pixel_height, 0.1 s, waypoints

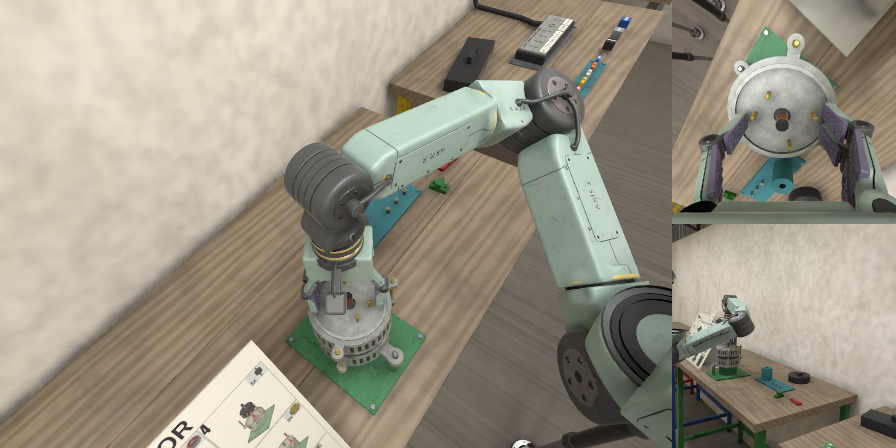R -35 517 254, 0 100 -1, -100 0 7, 85. Base. Camera 700, -8 79 60, 100 10 0

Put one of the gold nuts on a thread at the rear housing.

R344287209501501500500 B500501500
